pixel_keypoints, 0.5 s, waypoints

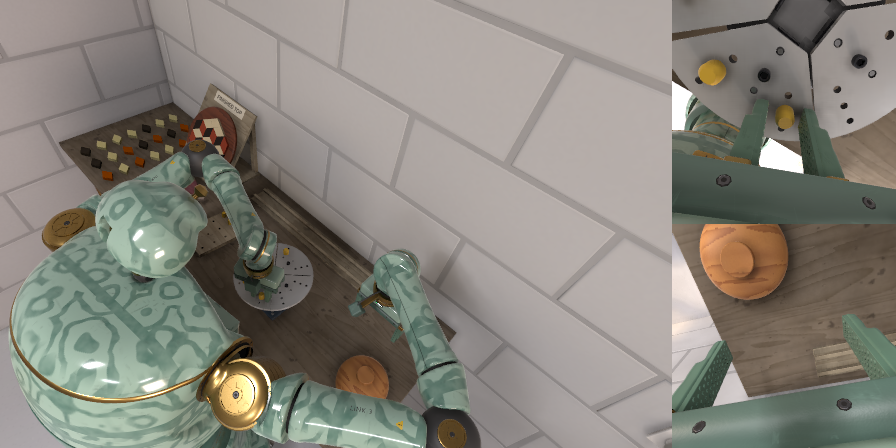R 96 226 884, -11 65 75, -72 -57 40, 99. L -193 181 973, -10 65 75, 93 33 -16, 29. Base. Camera 992, 10 -65 -75

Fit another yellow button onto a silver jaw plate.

R550603500 L420541470431589473413578474 B500500500
